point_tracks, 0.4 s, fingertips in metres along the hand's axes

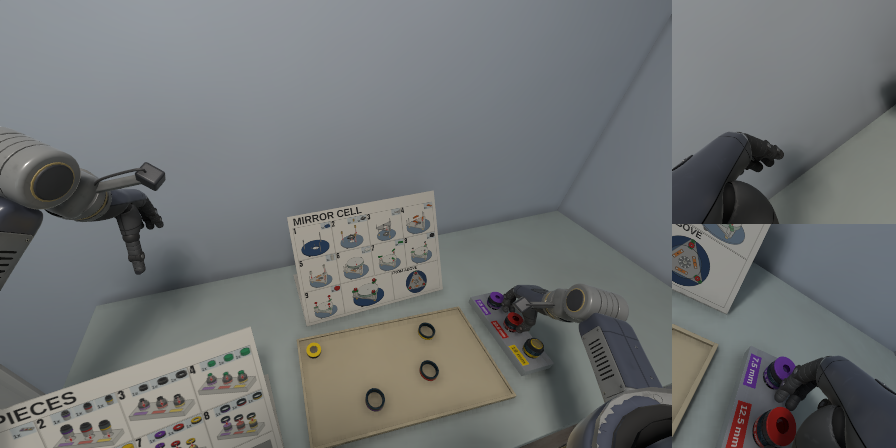R 453 238 745, 1 78 62, 3 -62 78, 43, tips 15 18 124, 24 76 125, 7 76 126, -10 40 66, -21 39 59. L -332 33 519, 0 78 63, 24 61 -76, 96, tips 15 12 123, 21 -106 124, 4 -106 125, -13 -107 122, -28 -104 102. Base. Camera 717, 0 -78 -63
0: (533.4, 286.2, 0.670)
1: (519.5, 328.2, 0.720)
2: (508.4, 306.6, 0.770)
3 thumb: (0.015, 0.018, 0.124)
4 index: (0.024, 0.076, 0.125)
5 middle: (0.007, 0.076, 0.126)
6 ring: (-0.010, 0.040, 0.066)
7 little: (-0.021, 0.039, 0.059)
10: (114.8, 183.1, 0.444)
11: (138.0, 265.5, 0.475)
12: (154.2, 222.0, 0.563)
13 thumb: (0.015, 0.012, 0.123)
14 index: (0.021, -0.106, 0.124)
15 middle: (0.004, -0.106, 0.125)
16 ring: (-0.013, -0.107, 0.122)
17 little: (-0.028, -0.104, 0.102)
base: (0.000, 0.000, 0.000)

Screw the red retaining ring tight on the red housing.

0: (534.6, 285.9, 0.671)
1: (527.8, 324.9, 0.727)
2: (502.2, 309.2, 0.763)
6 ring: (-0.010, 0.040, 0.065)
7 little: (-0.022, 0.039, 0.059)
10: (114.9, 183.1, 0.444)
11: (138.1, 265.4, 0.475)
12: (154.3, 221.9, 0.563)
